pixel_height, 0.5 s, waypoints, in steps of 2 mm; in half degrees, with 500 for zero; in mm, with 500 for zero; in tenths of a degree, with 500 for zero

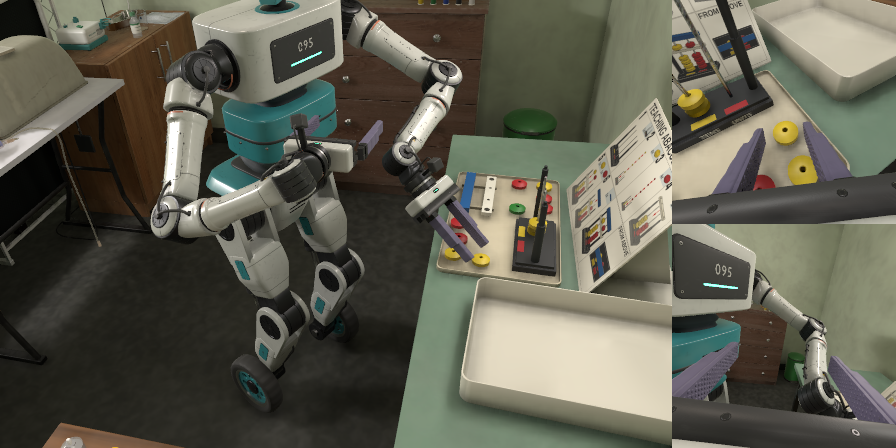R -10 535 1094, 35 7 93, 94 -3 -35, 128. L 258 809 1012, 60 62 -51, -65 0 -76, 54. Base. Camera 1645, -3 58 81, 100 6 0

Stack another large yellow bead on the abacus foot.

R345124555 L480256412500500500475 B500500500
